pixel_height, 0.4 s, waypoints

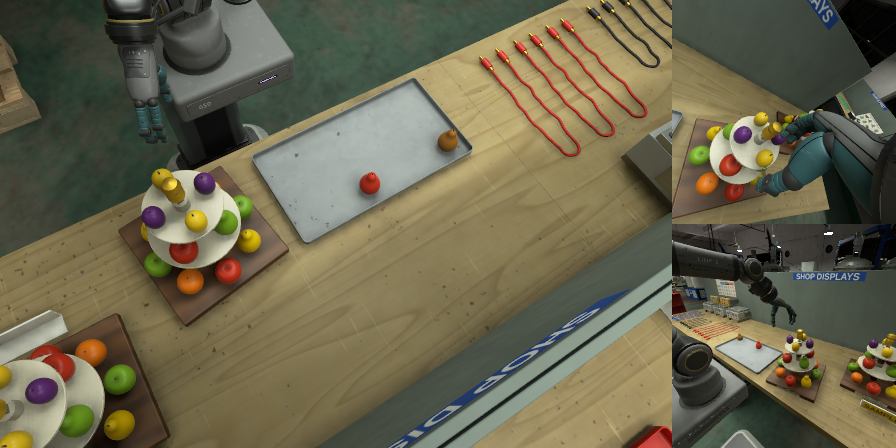R -231 583 414, 2 100 -2, 0 -2 -100, 61, tips 13 2 105, 18 76 105, 3 76 105. Base. Camera 909, 6 92 38, 100 -6 0

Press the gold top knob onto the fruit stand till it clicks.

R164091323501500500501t500499500i499501500m500500500
